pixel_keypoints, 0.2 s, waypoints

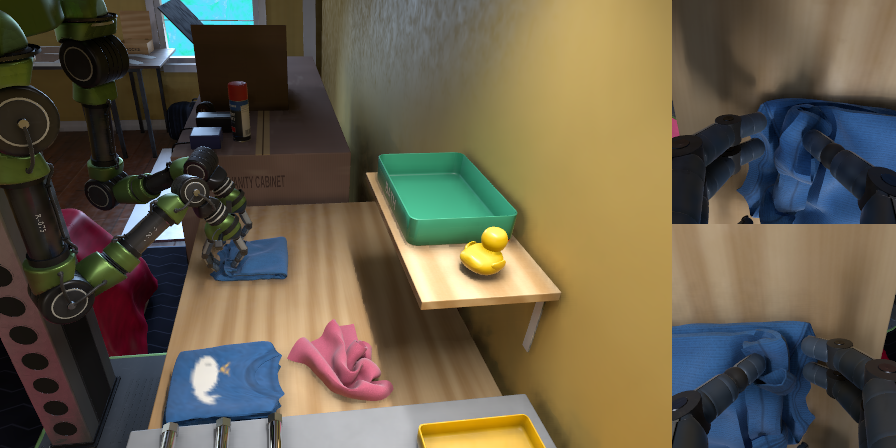R -296 105 1225, -9 83 55, -98 2 -18, 28, tips 0 -23 145, 12 22 147, -12 22 147. L -304 39 1334, -7 88 47, 99 0 15, 28, tips 0 23 145, 12 -22 146, -12 -22 146. Base. Camera 776, 2 -86 -51

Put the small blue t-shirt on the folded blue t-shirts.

R391502502399558501378557498t500498500i500502500m500502500 L397463501405520501385517498t500502500i500498500m500499500 B500500500
